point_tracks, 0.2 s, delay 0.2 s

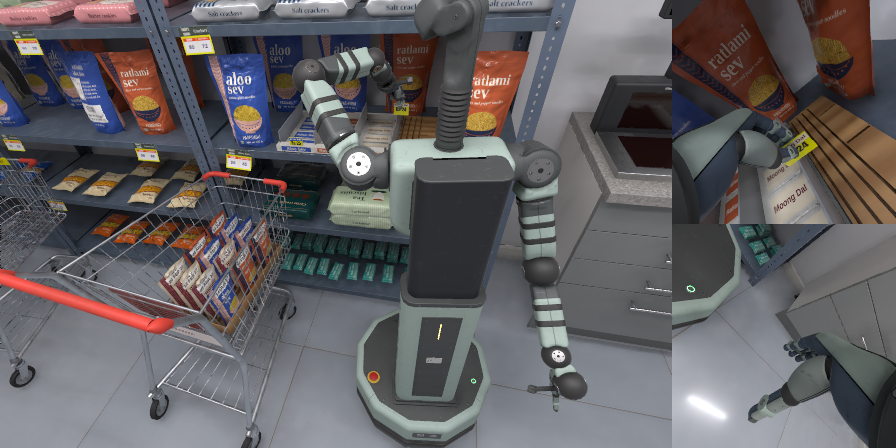R 654 505 1084, 19 85 49, 38 -53 76, 81, tips 13 -10 103, 18 89 104, 3 90 105, -11 90 102. L 234 -430 1316, 33 70 63, -25 71 -66, 0, tips 12 -34 104, 20 -45 105, 6 -46 105, -9 -36 48. Base. Camera 1631, -8 -74 -67
0: (558.1, 365.5, 1.024)
1: (554.9, 407.1, 1.045)
2: (552.4, 377.4, 1.122)
3: (0.013, -0.010, 0.103)
4: (0.018, 0.089, 0.104)
5: (0.003, 0.090, 0.105)
6: (-0.011, 0.090, 0.102)
10: (391.8, 73.0, 1.241)
11: (399.2, 106.1, 1.310)
12: (399.9, 103.4, 1.323)
13: (0.012, -0.034, 0.104)
14: (0.020, -0.045, 0.105)
15: (0.006, -0.046, 0.105)
16: (-0.009, -0.036, 0.048)
base: (0.000, 0.000, 0.000)

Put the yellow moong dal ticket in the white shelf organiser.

0: (558.2, 365.5, 1.024)
1: (554.9, 407.1, 1.045)
2: (552.4, 377.4, 1.122)
10: (369.9, 88.6, 1.221)
11: (378.4, 121.5, 1.290)
12: (379.3, 118.6, 1.303)
13: (0.014, -0.045, 0.100)
14: (0.019, -0.040, 0.103)
15: (0.005, -0.041, 0.102)
